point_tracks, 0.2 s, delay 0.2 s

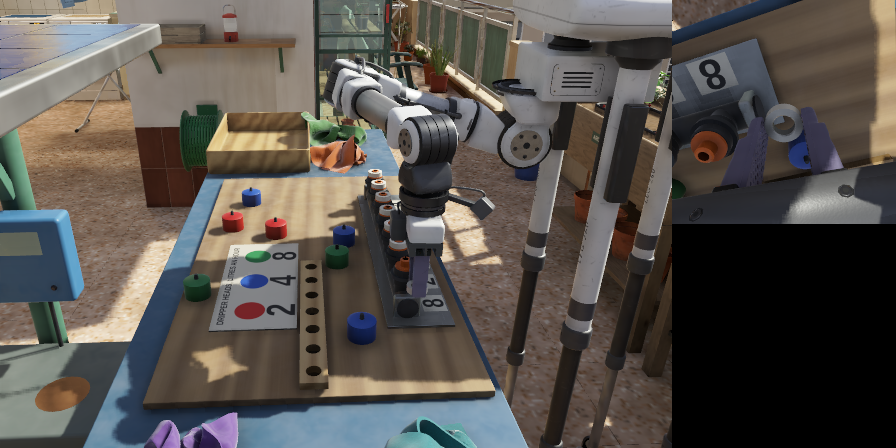R 124 88 860, 0 91 42, -1 42 -91, 31. Base. Camera 548, 0 -91 -42
0: (421.6, 208.8, 0.809)
1: (414.5, 272.7, 0.883)
2: (418.5, 290.0, 0.837)
base: (0.000, 0.000, 0.000)

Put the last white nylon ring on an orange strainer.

0: (410.7, 174.9, 0.858)
1: (405.1, 238.6, 0.930)
2: (408.0, 251.6, 0.889)
